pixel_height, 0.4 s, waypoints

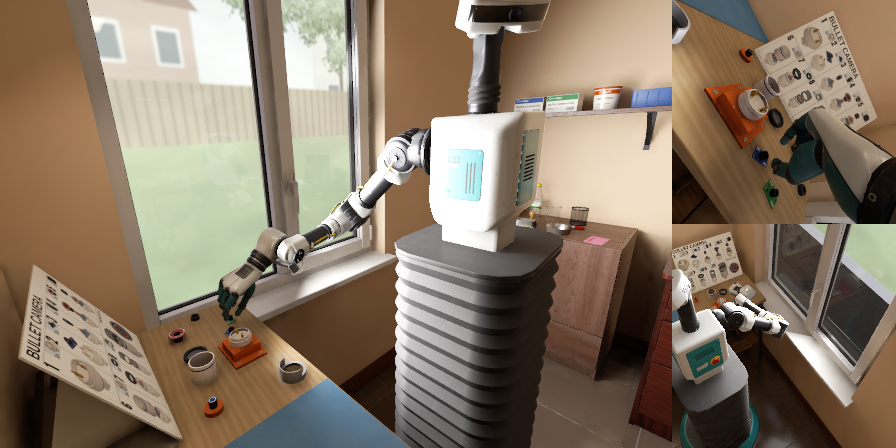R -301 463 761, -38 93 -4, -44 -21 -87, 13, tips 15 27 124, 15 67 124, 6 44 74, -10 40 65, -21 39 59. Base. Camera 520, -1 28 96, 100 5 0

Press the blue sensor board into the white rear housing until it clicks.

R230326019504500457506t499496501i499503500m500500501r500500501l500500501 B500500500
